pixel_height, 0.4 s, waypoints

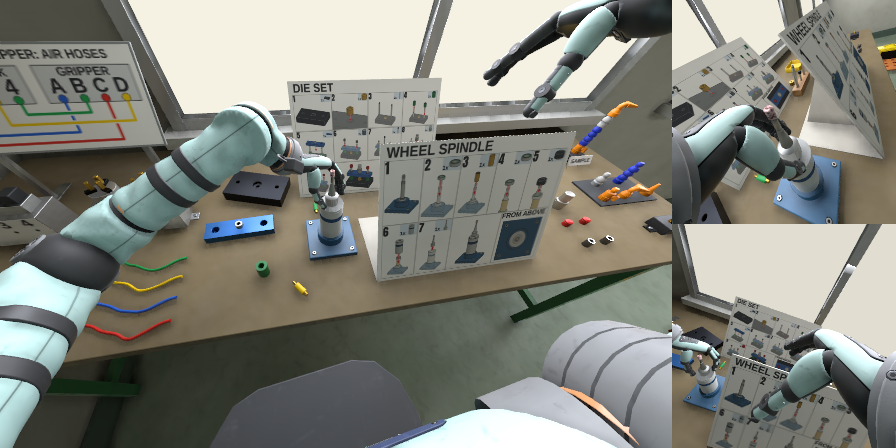R 219 106 299, -47 88 0, -1 0 100, 81, tips 13 -10 103, 18 89 104, 3 90 105. L 3 337 335, 34 91 -25, -59 0 -80, 40, tips 13 -13 104, 20 -65 105, 5 -65 105. Base. Head -15 44. Camera 492, 3 79 62, 100 -4 0

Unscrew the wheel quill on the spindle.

R510088385t500500500i500500500 L330196153500500500490t500495500i500505500m500505500 E500500
